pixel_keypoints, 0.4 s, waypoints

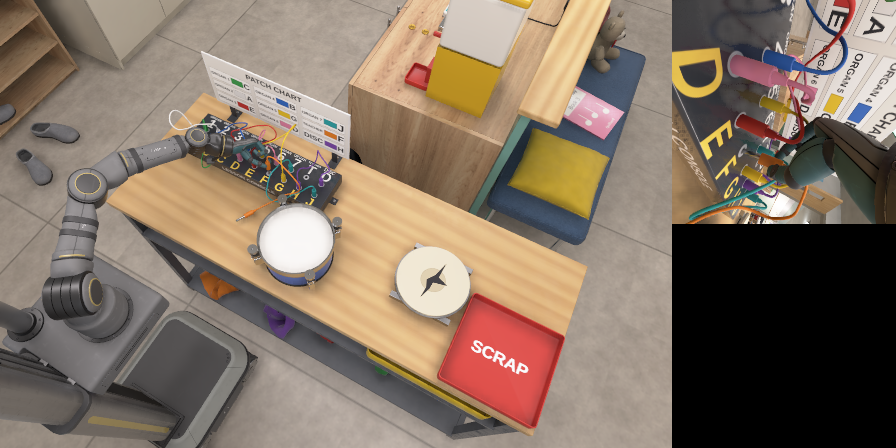R -213 -189 1399, 71 66 24, 56 -74 37, 3, tips 13 27 104, 14 48 105, 6 38 52. Base. Camera 1259, 0 -45 -89

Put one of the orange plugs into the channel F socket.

R400369501429412504431408501t501513496i502488495m500500500 B500500500
